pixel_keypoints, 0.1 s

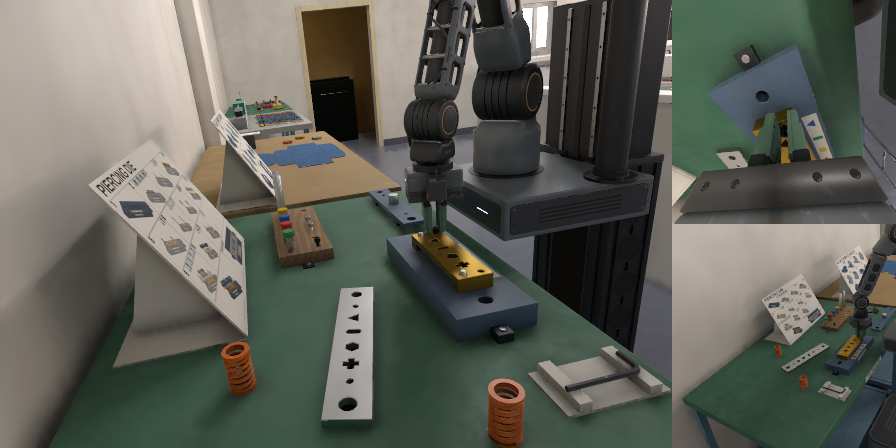R 182 -2 801, 11 93 34, 99 -8 -9, 12. Base. Camera 371, -11 -93 -34

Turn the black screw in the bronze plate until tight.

R598402497594496502604498492 B500500500
